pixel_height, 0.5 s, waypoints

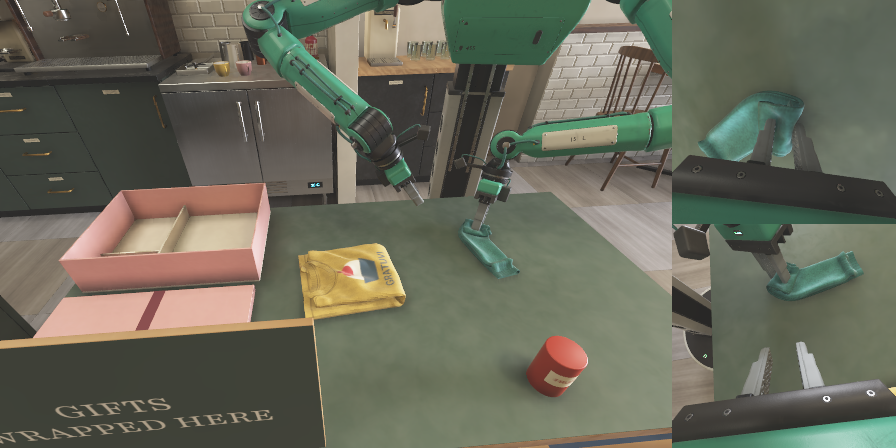R 186 422 661, 58 82 5, 7 1 -100, 30. L 365 519 670, -19 94 -28, 54 34 77, 22. Base. Camera 541, -1 61 79, 100 2 0

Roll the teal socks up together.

R415195120 L477223021497500503494 B500500500
